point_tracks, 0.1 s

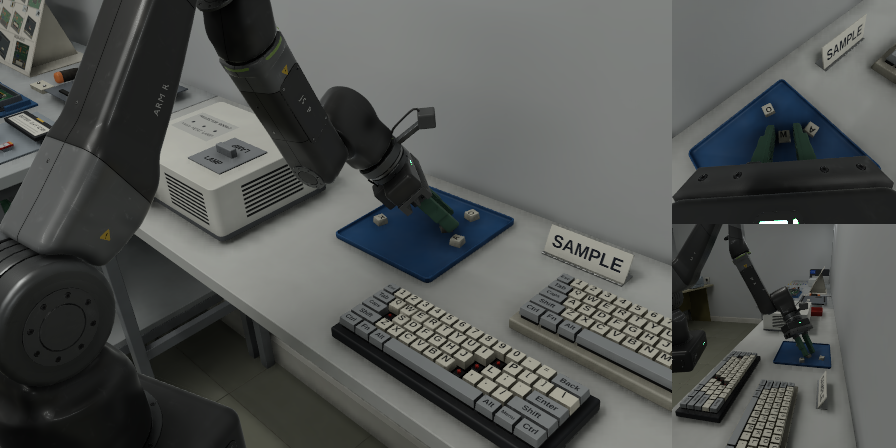R 164 -10 1038, 71 58 41, 7 51 -86, 25. Camera 573, -10 -85 -52
0: (390.8, 166.8, 0.989)
1: (442.0, 208.5, 1.057)
2: (448.4, 223.8, 1.018)

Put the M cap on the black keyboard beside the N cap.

0: (390.9, 166.9, 0.989)
1: (443.8, 212.7, 1.047)
2: (446.7, 219.5, 1.029)
